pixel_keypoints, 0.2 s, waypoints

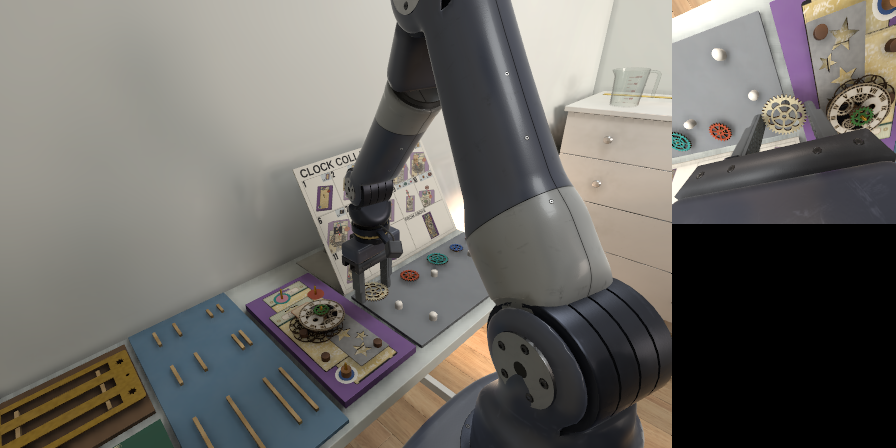R 75 128 764, 8 88 47, -77 35 -54, 59. Base. Camera 537, -7 -89 -46

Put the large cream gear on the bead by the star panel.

R526539435542607437515633441 B500500500
